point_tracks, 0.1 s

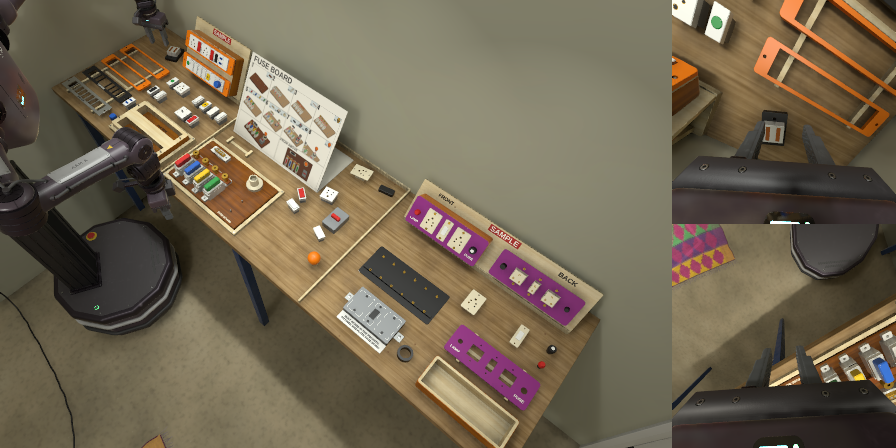R -497 -40 1369, 0 53 85, -33 -80 50, 32. L -703 -727 1844, 0 54 84, -96 -25 15, 51. Base. Camera 1270, 0 -53 -85
0: (153.5, 185.0, 1.268)
1: (168.1, 216.5, 1.356)
2: (165.6, 202.7, 1.382)
10: (148.2, 12.4, 1.742)
11: (150.3, 38.5, 1.849)
12: (166.4, 41.9, 1.838)
base: (0.000, 0.000, 0.000)

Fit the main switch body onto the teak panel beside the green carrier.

0: (153.4, 185.2, 1.268)
1: (168.0, 216.7, 1.356)
2: (165.5, 202.9, 1.382)
10: (151.8, 11.5, 1.750)
11: (153.8, 37.6, 1.857)
12: (169.8, 40.9, 1.846)
